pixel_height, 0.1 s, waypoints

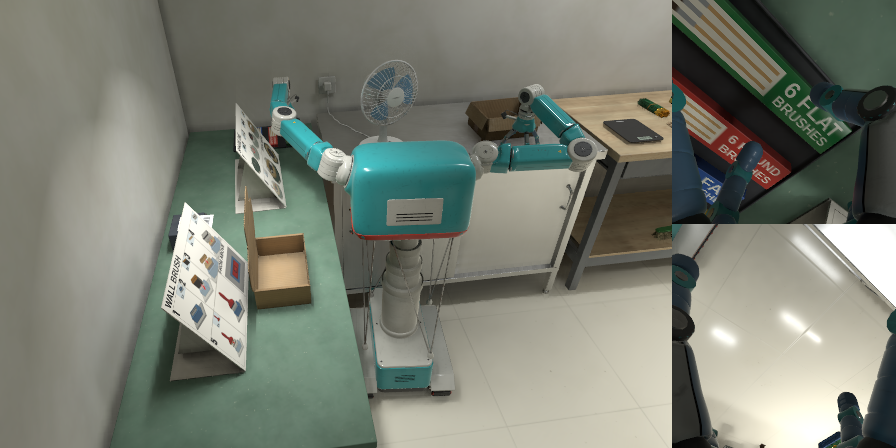R 706 909 1692, 1 100 2, 100 -1 2, 126, tips 0 -73 123, 94 0 110, 0 72 123, -94 0 110. L -248 978 2051, 4 99 11, 99 -6 15, 50, tips 0 32 123, 92 0 112, 0 -32 123, -92 0 112. Base. Camera 1045, -1 60 80, 100 2 0

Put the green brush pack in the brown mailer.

R518145136500498499500t500500500i503500497m500500500r498500498 L288131036500500500501i504500496m500500501r496500496 B499500500
